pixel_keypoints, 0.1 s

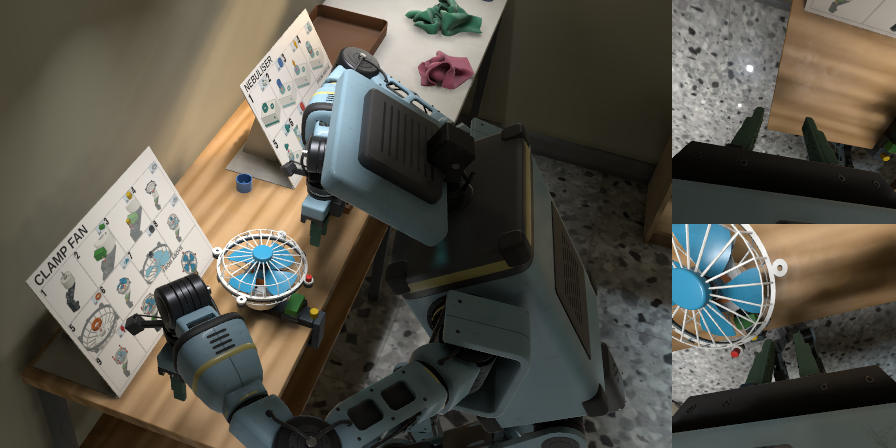R -36 22 1634, -9 73 68, 35 -62 71, 27. L -256 270 1372, -8 72 68, 34 -62 70, 53. Base. Camera 1303, 8 -73 -68

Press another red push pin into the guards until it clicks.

R490434528482508527490488527 L350666500363707500343754500 B500500500
